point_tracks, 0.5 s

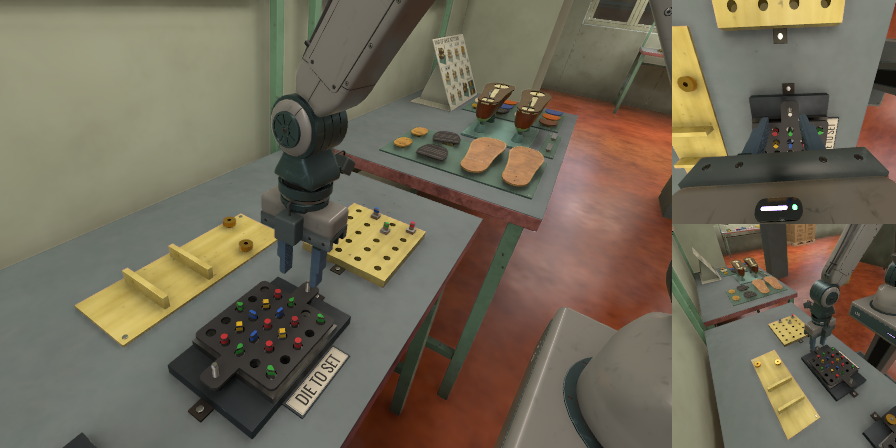R -52 69 556, -10 83 55, 86 34 -37, 42. Base. Camera 448, 9 -83 -55
0: (303.8, 199.4, 0.490)
1: (282.7, 261.4, 0.568)
2: (317.5, 277.8, 0.544)
base: (0.000, 0.000, 0.000)

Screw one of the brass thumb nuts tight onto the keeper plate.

0: (275.3, 175.2, 0.528)
1: (255.2, 245.8, 0.584)
2: (294.3, 240.8, 0.604)
